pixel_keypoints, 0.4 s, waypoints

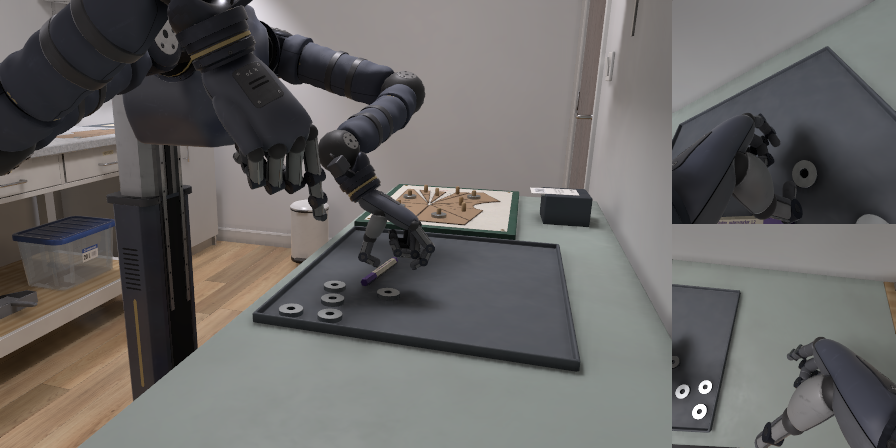R -60 -44 588, -8 67 74, 74 53 -41, 72, tips 15 -12 123, 15 106 124, 6 44 75, -10 40 66, -21 39 60. L 98 77 934, -3 100 9, -98 -5 18, 31, tips 16 -15 107, 16 -79 108, 7 -44 74, -10 -41 66, -22 -39 60. Base. Camera 363, 0 -97 -26

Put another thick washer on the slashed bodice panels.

R443290501t500500500i500500500m500500500r500500500l500500500 L555481497535587498568591494t500500500i500500500m500500500r500500500l500500500 B500500500
